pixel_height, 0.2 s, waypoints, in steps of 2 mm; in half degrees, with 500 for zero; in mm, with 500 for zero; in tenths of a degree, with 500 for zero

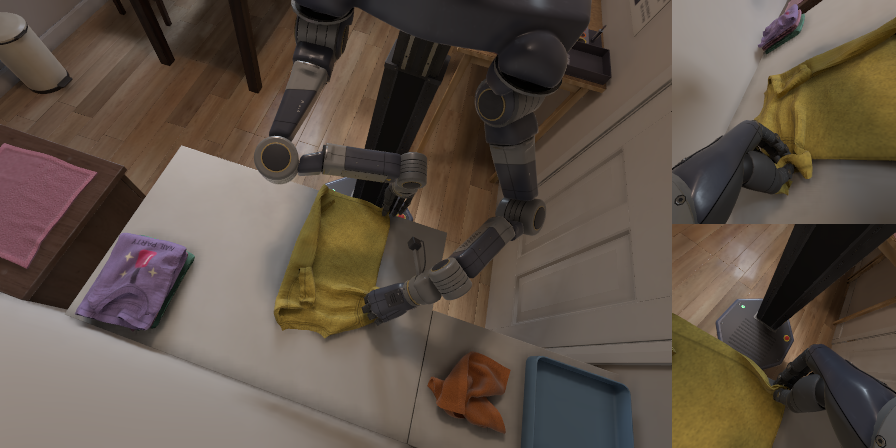R 208 812 417, -17 91 -39, 37 42 83, 0, tips 15 39 125, 22 51 126, 4 51 126, -12 47 122, -28 49 109. L 167 819 144, -1 100 0, 97 1 26, 2, tips 16 -41 123, 21 -57 125, 4 -57 124, -13 -54 122, -27 -55 109. Base. Camera 1615, 7 91 41, 100 -7 0

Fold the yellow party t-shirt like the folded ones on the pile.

R385209402502505499501t501516494i498490496m500495497r500501500l500500500 L376304398501504498498t500494498i500504499m500502499r500500500l500500500 B500500500
